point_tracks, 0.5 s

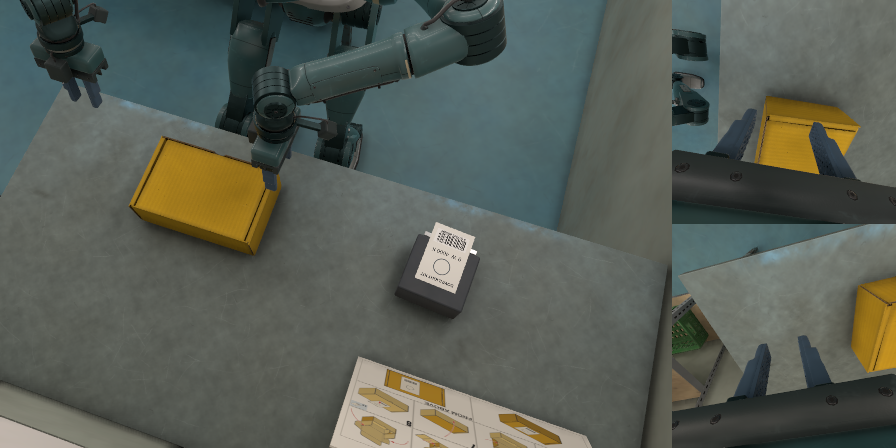R -468 -238 1076, -8 53 84, 95 30 -10, 33. L -104 -101 1039, -6 45 89, -32 84 -44, 62. Base. Camera 1080, 0 -32 -95
0: (64.1, 44.7, 0.975)
1: (71.6, 91.8, 1.079)
2: (97.4, 99.5, 1.073)
10: (275.0, 127.5, 0.932)
11: (269.1, 185.7, 1.021)
12: (285.6, 149.5, 1.058)
base: (0.000, 0.000, 0.000)

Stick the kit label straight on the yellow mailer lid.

0: (63.9, 44.7, 0.975)
1: (71.5, 91.7, 1.079)
2: (97.2, 99.5, 1.074)
10: (352.9, 132.6, 0.941)
11: (336.3, 195.5, 1.012)
12: (348.2, 169.9, 1.055)
